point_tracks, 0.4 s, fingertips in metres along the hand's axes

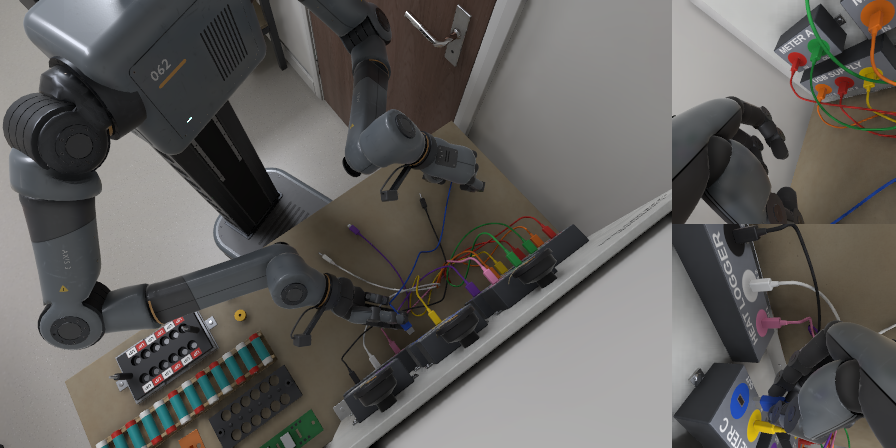R 116 178 738, 97 18 -14, 8 29 95, 2, tips 15 37 123, 24 55 125, 6 56 125, -13 42 57. L 235 -83 801, 26 15 95, -96 -11 27, 15, tips 17 -25 107, 26 -68 109, 6 -44 74, -13 -40 67. Base. Camera 911, -8 -33 -94
0: (334.6, 305.6, 0.754)
1: (398.3, 318.8, 0.727)
2: (397.5, 319.5, 0.749)
3 thumb: (0.015, 0.037, 0.123)
4 index: (0.024, 0.055, 0.125)
5 middle: (0.006, 0.056, 0.125)
6 ring: (-0.013, 0.042, 0.057)
10: (453.7, 164.2, 0.686)
11: (443.1, 180.7, 0.806)
12: (461.2, 182.1, 0.796)
13 thumb: (0.017, -0.025, 0.107)
14 index: (0.026, -0.068, 0.109)
15 middle: (0.006, -0.044, 0.074)
16 ring: (-0.013, -0.040, 0.067)
base: (0.000, 0.000, 0.000)

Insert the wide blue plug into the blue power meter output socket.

0: (336.8, 309.3, 0.748)
1: (401.1, 322.1, 0.726)
2: (400.0, 322.4, 0.745)
3 thumb: (0.022, 0.077, 0.102)
4 index: (0.022, 0.034, 0.114)
5 middle: (0.006, 0.036, 0.113)
6 ring: (-0.013, 0.042, 0.058)
10: (453.7, 164.4, 0.686)
11: (443.1, 180.8, 0.806)
12: (461.2, 182.2, 0.796)
14 index: (0.026, -0.068, 0.108)
